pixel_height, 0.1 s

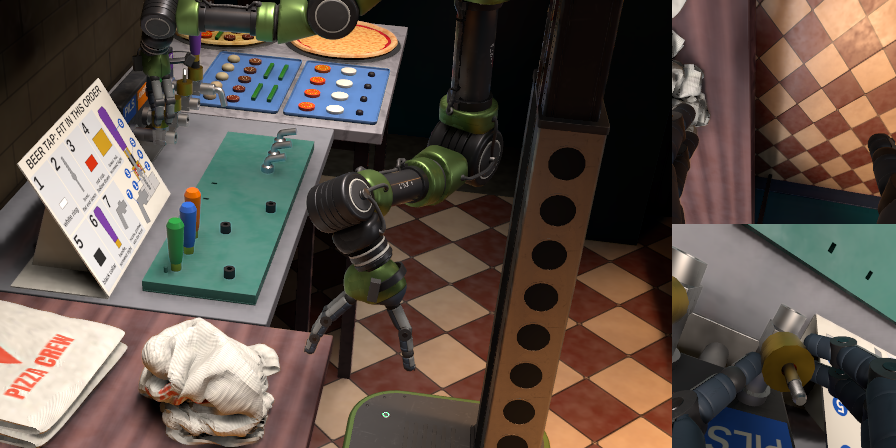R -325 864 1935, 8 98 -16, 44 -18 -88, 30, tips 0 -24 145, 12 23 146, -12 22 147. L 89 891 1180, -12 98 -15, 99 10 -13, 126, tips 0 75 145, 12 -74 147, -12 -74 147. Base. Camera 994, 3 50 87, 100 -6 0

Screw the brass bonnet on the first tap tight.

R159115130500564500485t500512497i500492498m500491497 L360350102500500500500 B500500500
